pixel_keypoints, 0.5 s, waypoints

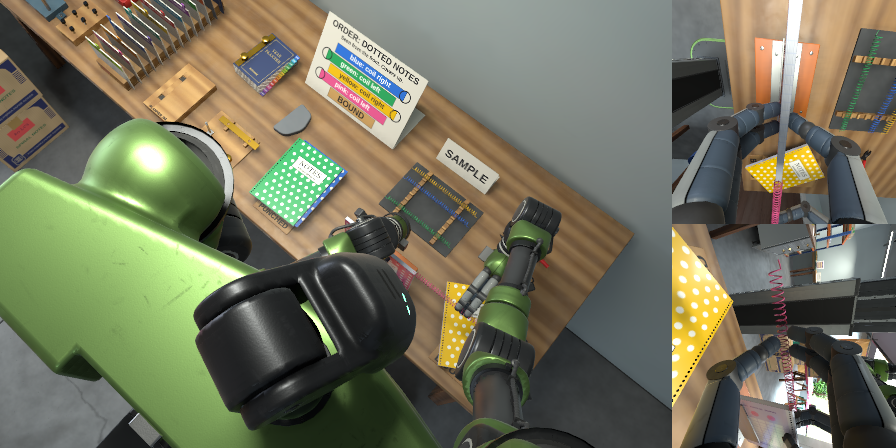R 275 178 1177, -62 79 3, -23 -15 -96, 8, tips 0 -13 145, 12 12 145, -12 12 146. L 111 61 1239, 1 35 94, 67 -70 25, 4, tips 0 10 144, 12 -11 146, -12 -10 146. Base. Camera 1336, -1 -35 -94

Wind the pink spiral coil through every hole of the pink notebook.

R663558502628624497627624503t500505498i500496498m500494498 L553514499551535499546544500t500493497i500505498m500508497 B500500500
